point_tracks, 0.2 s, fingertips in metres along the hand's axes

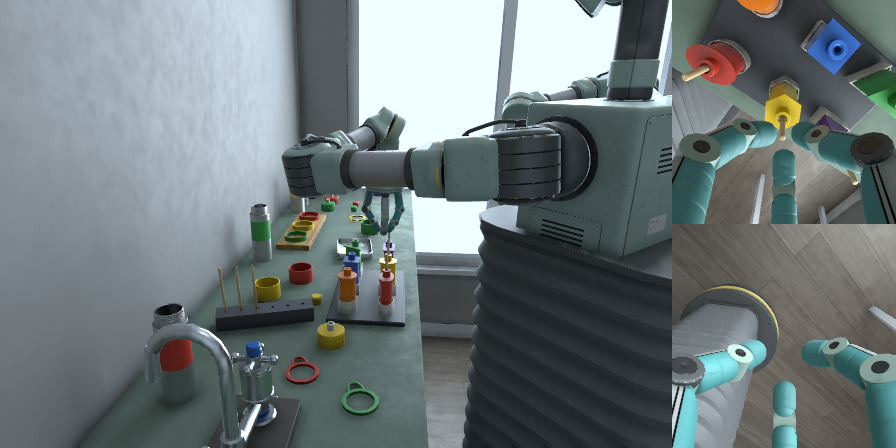R 472 -63 1255, 2 95 30, 99 -7 15, 31, tips 0 -24 147, 20 12 146, -20 12 146. L 114 9 1121, 0 96 29, -85 -15 51, 14, tips 0 15 146, 13 -8 146, -13 -7 146. Base. Camera 546, -2 -95 -31
0: (513.9, 155.5, 1.219)
1: (500.9, 200.4, 1.251)
2: (518.3, 199.2, 1.259)
3 thumb: (0.000, -0.024, 0.147)
4 index: (0.020, 0.012, 0.146)
5 middle: (-0.020, 0.012, 0.146)
10: (383.8, 177.5, 1.086)
11: (376.1, 225.5, 1.130)
12: (388.9, 227.7, 1.112)
13 thumb: (0.000, 0.015, 0.146)
14 index: (0.013, -0.008, 0.146)
15 middle: (-0.013, -0.007, 0.146)
base: (0.000, 0.000, 0.000)

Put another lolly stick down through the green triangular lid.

0: (513.9, 155.4, 1.219)
1: (501.0, 200.3, 1.251)
2: (518.3, 199.2, 1.259)
10: (360.3, 170.6, 1.059)
11: (351.6, 219.5, 1.106)
12: (367.9, 222.4, 1.083)
13 thumb: (0.000, 0.020, 0.146)
14 index: (0.017, -0.010, 0.146)
15 middle: (-0.017, -0.010, 0.147)
